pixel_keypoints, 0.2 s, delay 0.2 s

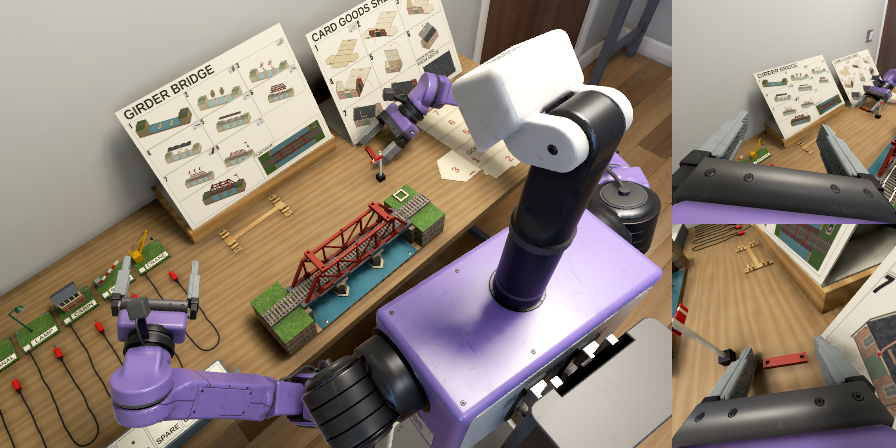R 91 -189 1298, -69 65 32, -41 -71 57, 80. L -285 74 824, -11 -74 66, 96 10 27, 94. Base. Camera 964, -9 -58 -81

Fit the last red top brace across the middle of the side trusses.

R568339501540401508529378493 L316663500 B500500500
